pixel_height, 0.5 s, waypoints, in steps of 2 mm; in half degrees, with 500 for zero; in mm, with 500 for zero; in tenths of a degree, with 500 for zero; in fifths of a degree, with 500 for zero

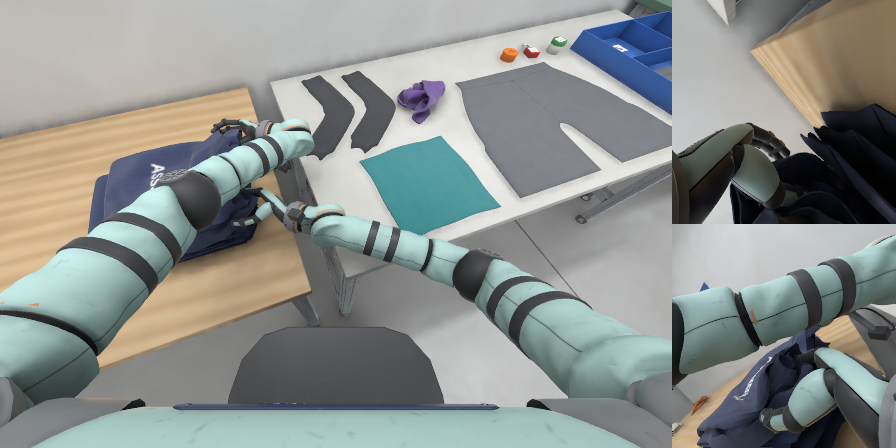R -212 439 270, -94 7 -33, -33 0 95, 40, tips 13 13 104, 18 66 105, 3 66 105. L -290 437 475, -93 9 -36, 36 0 -93, 41, tips 13 -12 104, 18 -65 105, 4 -66 105. Base. Head 0 53. Camera 1329, 0 88 48, 100 0 0

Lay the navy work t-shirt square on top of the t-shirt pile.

R270199455516504461499t500499500i500500500m500500500 L243122460524500439501t500500500i500500500m500499500 B500500500
